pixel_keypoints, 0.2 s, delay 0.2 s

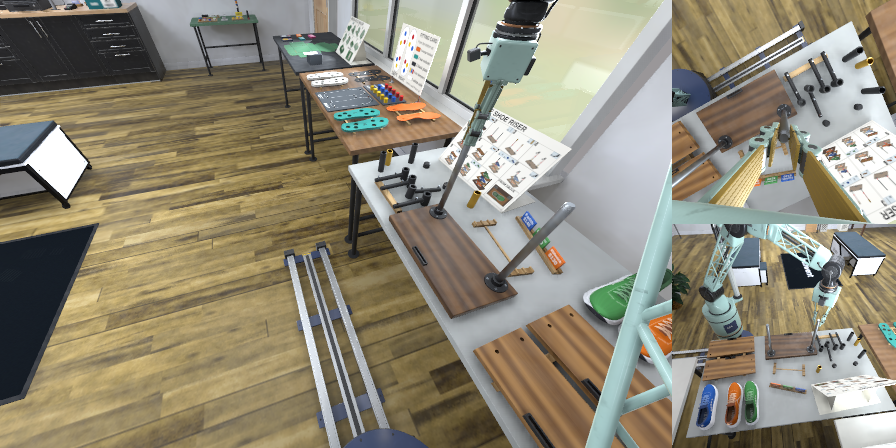R 402 -262 738, 0 67 74, 31 -70 64, 20. Base. Head 37 48. Camera 731, 0 -67 -74

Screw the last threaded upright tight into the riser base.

R652303500632368512635365488 B500500500 E500500
